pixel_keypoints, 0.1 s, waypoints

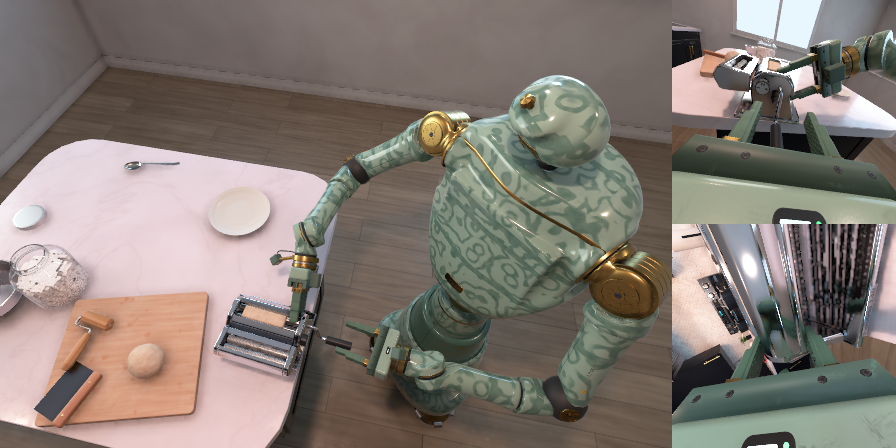R -98 232 975, -14 99 -10, 13 12 98, 55. L 24 278 943, -92 -28 26, 38 -75 54, 60. Camera 1017, 2 -59 -81

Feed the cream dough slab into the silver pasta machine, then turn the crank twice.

R466568506457640520462636494 L552692522511645520500689521
